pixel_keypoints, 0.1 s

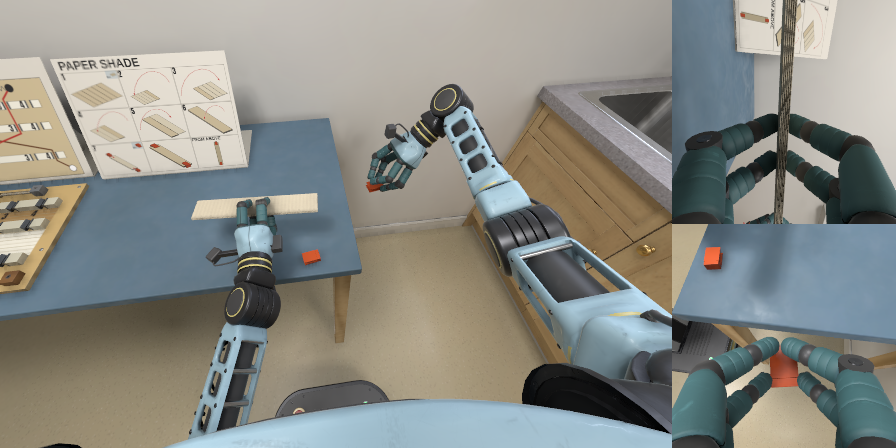R 103 -111 652, -61 59 52, -27 -78 57, 1, tips 19 -11 129, 19 5 127, -19 19 131, -19 -18 130. L -165 -43 555, -13 -80 58, -7 -58 -81, 0, tips 19 6 126, 19 -10 126, -19 -11 126, -19 4 127. Base. Camera 1406, 0 -59 -81

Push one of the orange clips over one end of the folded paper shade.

R574387479536443487534437481t500501499i500499499m500487495r500512496 L422548529t500484491i500526483m500531474r500477485 B500500500
